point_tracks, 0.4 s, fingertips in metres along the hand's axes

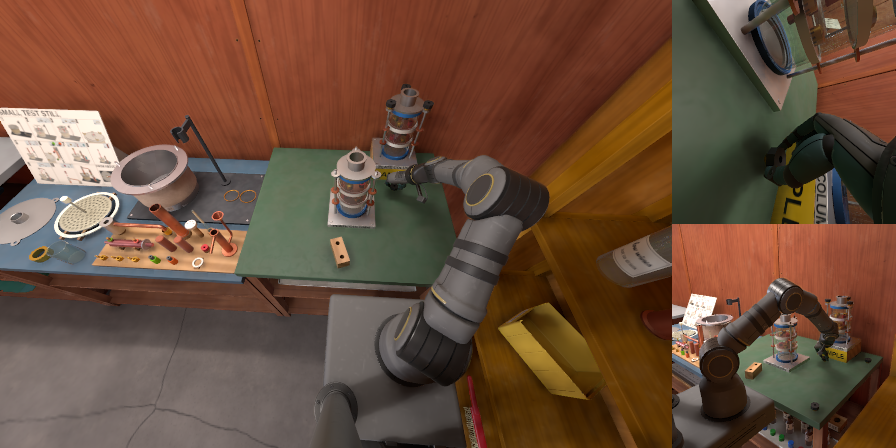R 220 -143 850, 15 18 97, -93 -30 20, 15, tips 13 19 105, 13 56 105, 5 37 60. Base. Camera 667, 0 -54 -84
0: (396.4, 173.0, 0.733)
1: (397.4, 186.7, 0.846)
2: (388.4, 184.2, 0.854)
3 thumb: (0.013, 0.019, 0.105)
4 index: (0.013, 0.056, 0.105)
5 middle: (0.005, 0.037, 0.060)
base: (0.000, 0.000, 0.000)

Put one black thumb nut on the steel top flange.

0: (399.5, 151.8, 0.656)
1: (395.1, 168.3, 0.774)
2: (389.2, 167.6, 0.775)
3 thumb: (0.014, 0.030, 0.103)
4 index: (0.015, 0.045, 0.102)
5 middle: (0.005, 0.037, 0.055)
